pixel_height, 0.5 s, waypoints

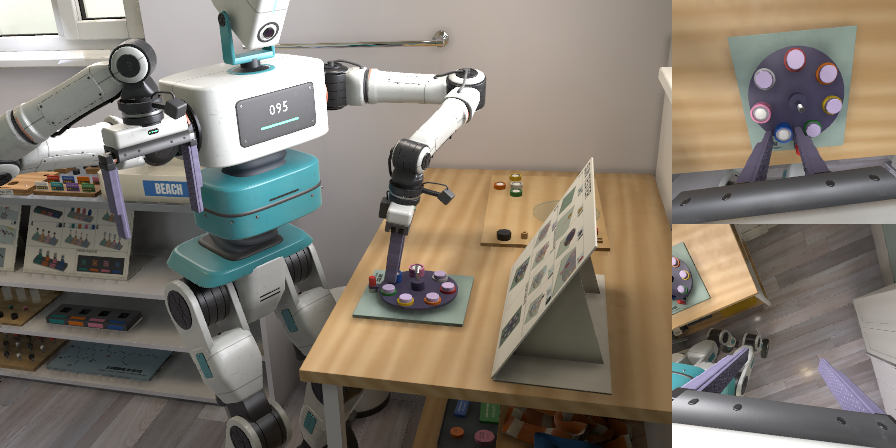R -324 444 1108, 0 100 0, -72 0 -69, 128. L 71 701 1358, -18 98 4, -22 0 -98, 41. Base. Camera 748, -3 40 92, 100 7 0

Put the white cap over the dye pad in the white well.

L393259071501499499500 B500500500
